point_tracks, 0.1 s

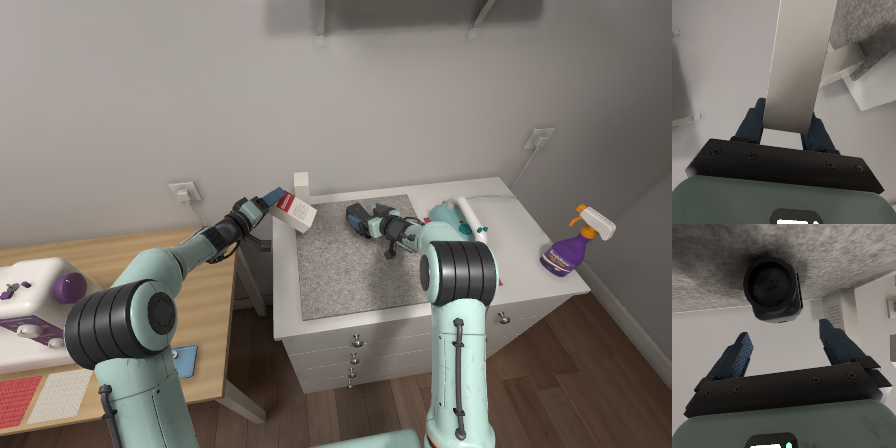R 93 -32 896, -43 -29 85, -87 37 -31, 94. L -167 -71 790, 52 -53 67, -53 42 74, 49. Camera 753, 0 -65 -76
0: (386.9, 224.1, 0.793)
1: (379.5, 206.6, 0.914)
2: (349.1, 219.6, 0.878)
10: (242.8, 219.7, 0.709)
11: (270.3, 203.2, 0.815)
12: (279.5, 191.1, 0.765)

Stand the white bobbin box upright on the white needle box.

0: (387.0, 224.2, 0.793)
1: (379.5, 206.6, 0.914)
2: (349.1, 219.6, 0.878)
10: (247.4, 211.1, 0.688)
11: (272.9, 195.5, 0.796)
12: (286.3, 186.4, 0.751)
